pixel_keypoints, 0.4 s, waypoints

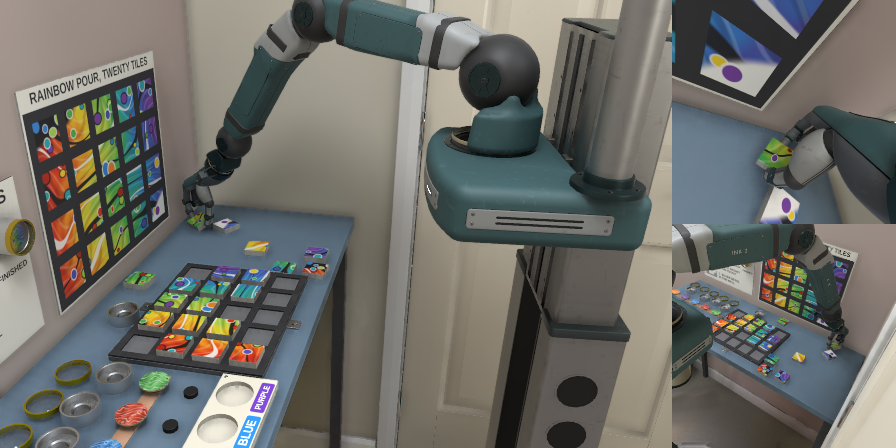R -323 -14 1393, -4 92 39, -78 -27 57, 25, tips 16 19 124, 15 74 125, 6 45 64. Base. Camera 593, 2 -91 -41

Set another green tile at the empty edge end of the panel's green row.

R354397462371472472360470464t501511498i501489498m500500500 B500500500
